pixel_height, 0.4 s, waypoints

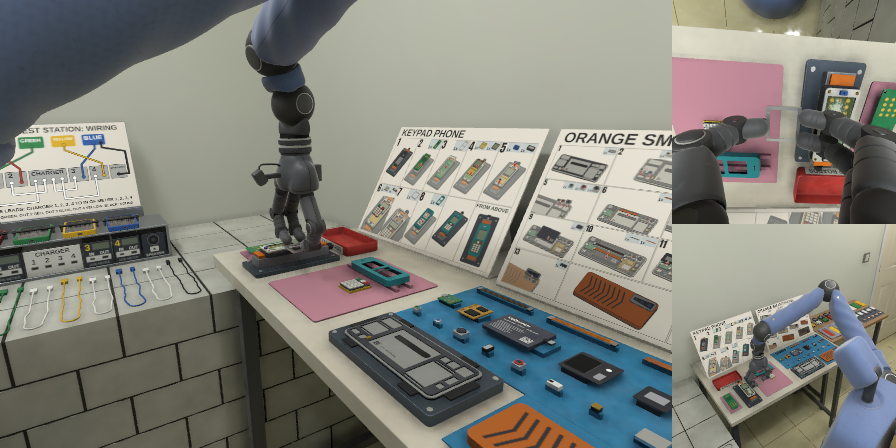R -77 243 792, -1 100 3, -50 -3 86, 34, tips 0 -30 160, 15 26 161, -15 26 161. Base. Camera 303, -1 25 97, 100 3 0

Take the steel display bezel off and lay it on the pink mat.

R300263057499502501485t500509496i500493498m500493497 B500500500
